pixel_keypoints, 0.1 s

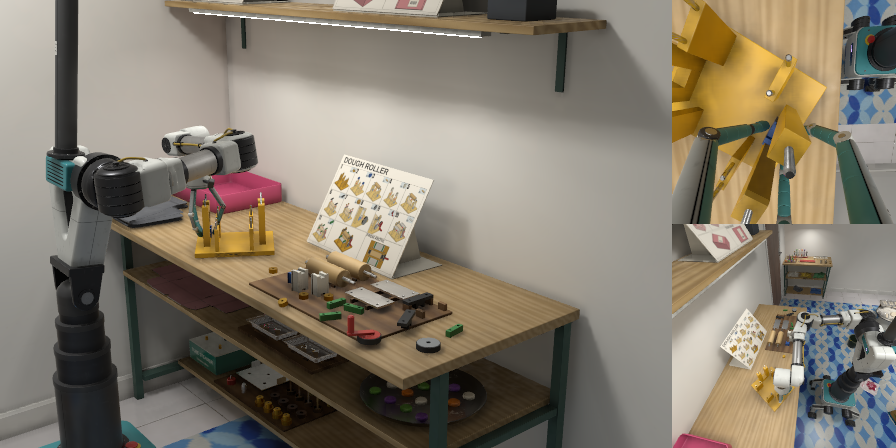R -410 25 2673, 5 96 29, -99 7 -8, 30, tips 0 -32 200, 14 8 199, -14 8 199. Base. Camera 1663, -1 -96 -29

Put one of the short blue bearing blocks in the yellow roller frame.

R364455500378509500359511500t500494500i499497500m500498500
